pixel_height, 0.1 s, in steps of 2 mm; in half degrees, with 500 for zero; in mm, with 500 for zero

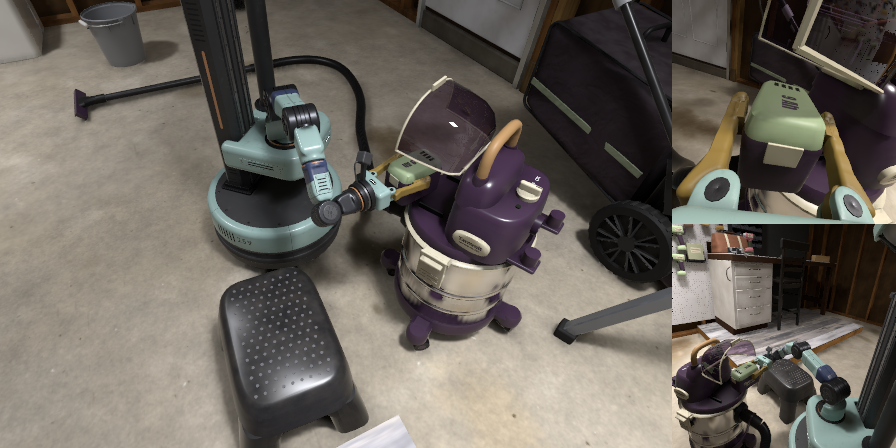R 161 574 698, 82 -3 56, 56 0 -83, 82. Camera 1038, 0 73 68, 100 1 0

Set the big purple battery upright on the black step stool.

R404171233500502499478
